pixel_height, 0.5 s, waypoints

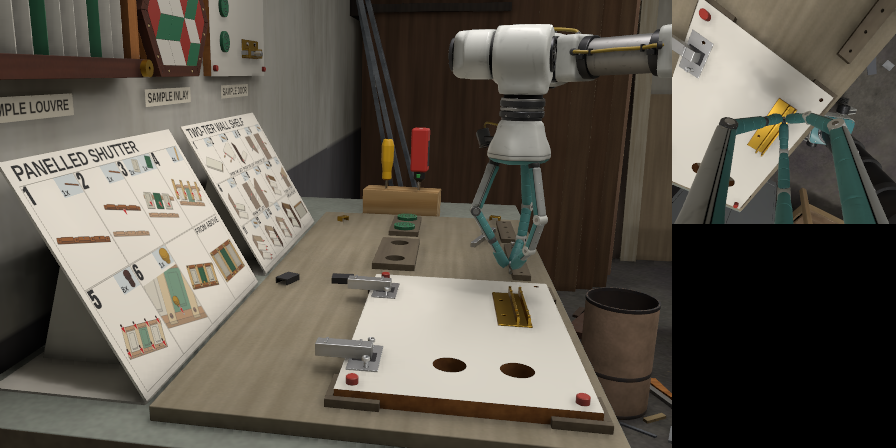R 258 265 896, 0 100 0, 100 0 -9, 5, tips 0 -9 200, 8 5 200, -8 4 200. Base. Camera 360, 0 23 97, 100 -1 0

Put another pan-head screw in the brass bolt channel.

R506293069500508500495t500503499i496497499m504497499 B500500500
